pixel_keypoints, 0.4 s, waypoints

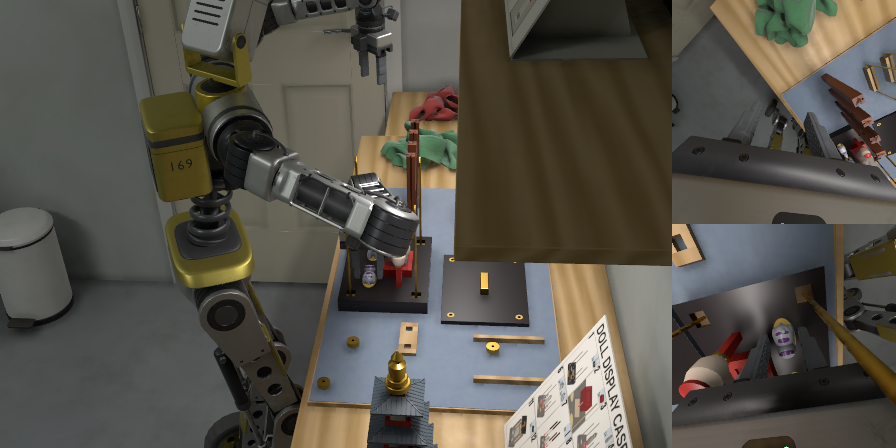R 71 104 1909, 6 84 54, -99 -2 14, 38. L 92 -372 2211, 6 84 54, 57 42 -71, 57. Base. Camera 1186, -6 -84 -54

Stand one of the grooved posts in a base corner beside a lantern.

R530395464547470466519469466 B500500500
